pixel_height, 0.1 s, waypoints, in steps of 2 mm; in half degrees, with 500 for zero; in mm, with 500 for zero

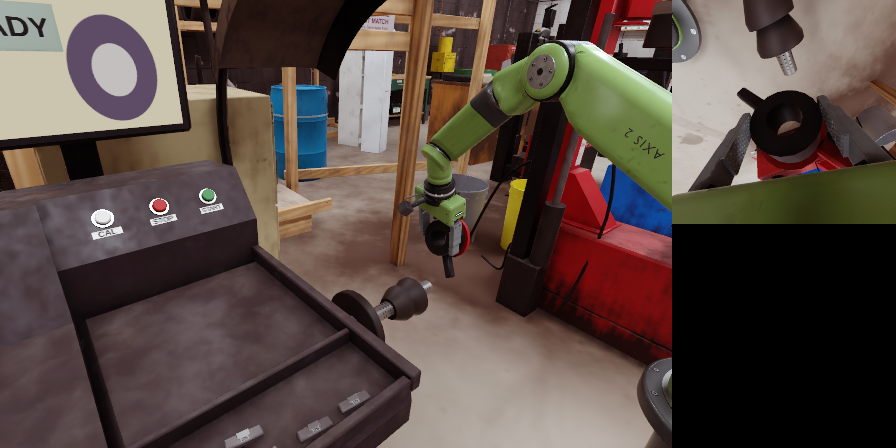R 250 396 778, 19 95 26, -52 -13 85, 83. Camera 1243, 1 42 91, 100 -2 0

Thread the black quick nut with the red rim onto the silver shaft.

R446244409513500493482
